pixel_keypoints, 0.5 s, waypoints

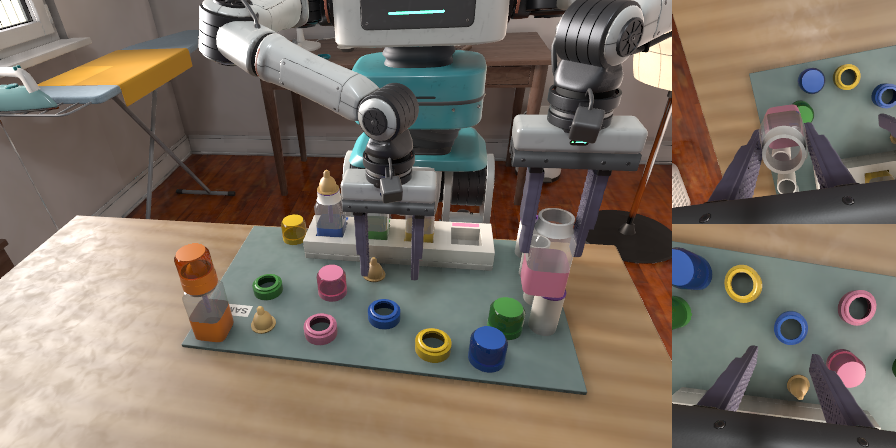R 86 70 726, 7 82 57, -98 -5 21, 67. L 281 24 597, 8 83 55, -97 -7 24, 51. Base. Camera 558, -7 -83 -56

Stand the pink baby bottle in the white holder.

R546511498576607495518600496 L671368690640473668680478676 B500500500
